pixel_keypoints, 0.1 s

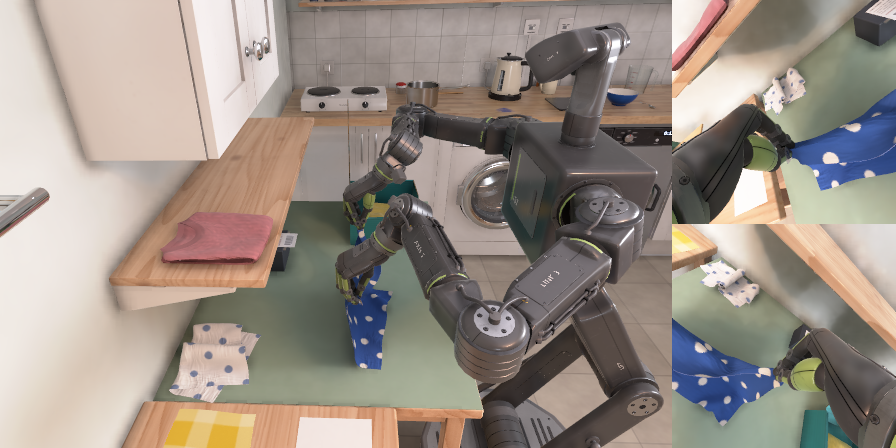R 59 0 1127, 2 87 50, -100 -1 6, 0, tips 13 43 125, 21 46 124, 4 50 127, -13 47 122, -28 49 109. L 42 144 957, 4 86 51, 100 -1 -5, 0, tips 12 -42 124, 22 -51 126, 6 -50 125, -13 -47 122, -28 -49 110. Base. Camera 1625, -3 -86 -51

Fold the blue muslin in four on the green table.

R517441507521505506513505506t507541477i497480489m501486492r500499500l500501500 L512537507517606506508606506t508463479i496524488m500511494r500500500l500500500 B500500500
